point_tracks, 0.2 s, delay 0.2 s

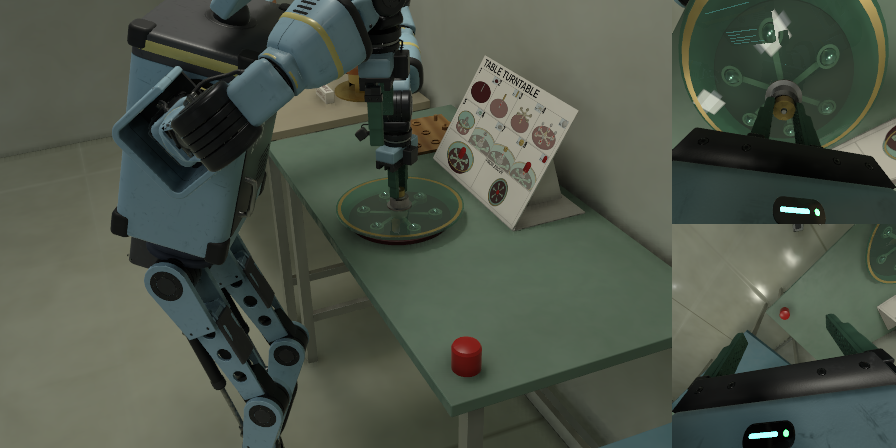R 73 -160 1285, 7 86 50, 18 -50 84, 110. L 145 -81 1899, 7 86 50, 56 -45 69, 27. Base. Camera 976, -7 -86 -50
0: (377.7, 47.1, 1.225)
1: (375.5, 138.4, 1.230)
2: (386.4, 105.3, 1.340)
10: (395.9, 141.3, 1.839)
11: (402.6, 184.1, 1.916)
12: (392.3, 192.6, 1.883)
base: (0.000, 0.000, 0.000)

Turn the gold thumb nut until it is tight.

0: (378.0, 47.3, 1.225)
1: (375.8, 138.6, 1.230)
2: (386.7, 105.4, 1.340)
10: (395.5, 141.8, 1.839)
11: (409.3, 186.9, 1.903)
12: (385.1, 190.8, 1.895)
